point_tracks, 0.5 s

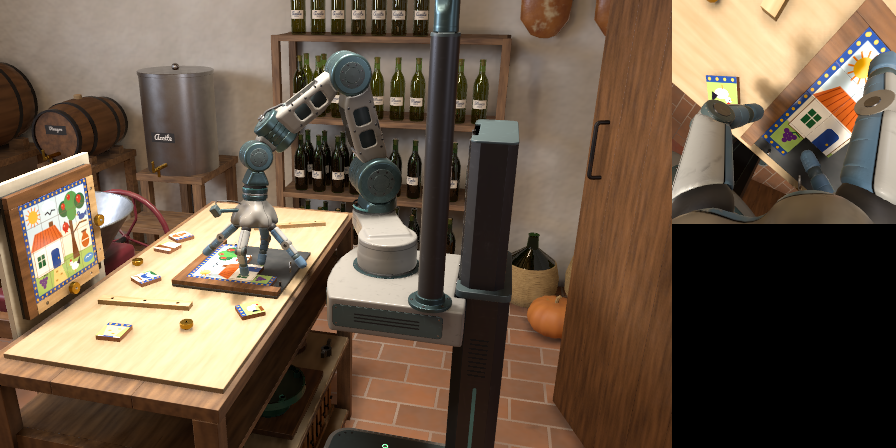R -200 96 1492, -5 98 21, 29 -18 94, 77, tips 0 -49 158, 124 0 138, 0 47 157, -124 0 138. Base. Camera 1510, 0 -94 -35
0: (253.6, 214.1, 1.468)
1: (243.9, 267.7, 1.447)
2: (260.5, 257.9, 1.538)
3: (0.000, -0.049, 0.158)
4: (0.124, 0.000, 0.138)
5: (0.000, 0.047, 0.157)
6: (-0.124, 0.000, 0.138)
base: (0.000, 0.000, 0.000)

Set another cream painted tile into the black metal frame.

0: (200.2, 213.4, 1.469)
1: (186.0, 266.1, 1.464)
2: (213.5, 254.9, 1.546)
4: (0.125, 0.000, 0.137)
5: (0.000, 0.048, 0.157)
6: (-0.125, 0.000, 0.137)
